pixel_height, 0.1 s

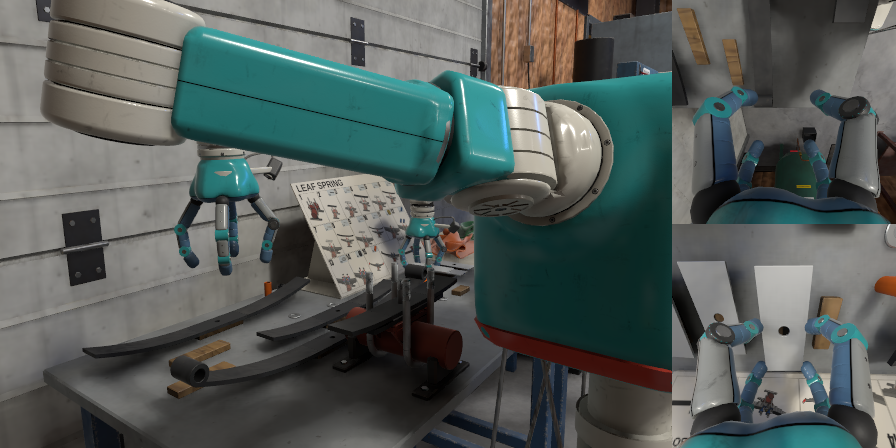R 213 338 1283, 0 100 0, -99 0 -13, 62, tips 0 -38 123, 38 0 123, 0 38 123, -37 0 123. L -142 152 645, 1 100 1, 99 -1 10, 77, tips 0 45 123, 45 0 123, 0 -45 123, -44 0 123. Base. Camera 381, 0 17 98, 100 3 0

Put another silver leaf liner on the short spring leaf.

R419256075500481500485t500506499i492500498m500492498r508500499 L229255229500500500499t500500500i500500500m500500500r500500500 B500500500
